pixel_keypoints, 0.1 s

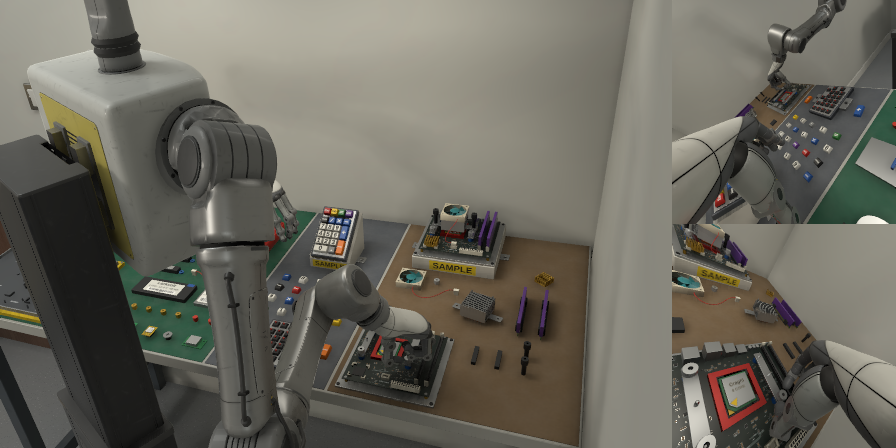R 138 261 1203, 10 86 50, 97 -20 15, 9, tips 17 32 123, 18 69 124, 7 46 79, -11 44 71. L -162 8 1482, 8 86 51, -76 -28 59, 104, tips 9 10 133, 25 -112 135, 7 -113 135, -11 -113 131. Base. Camera 880, -7 -86 -51

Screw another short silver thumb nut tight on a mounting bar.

R569629498565708495576695505t500500500i500500500m500501501r500500500 L424436501413493501449515501 B500500500
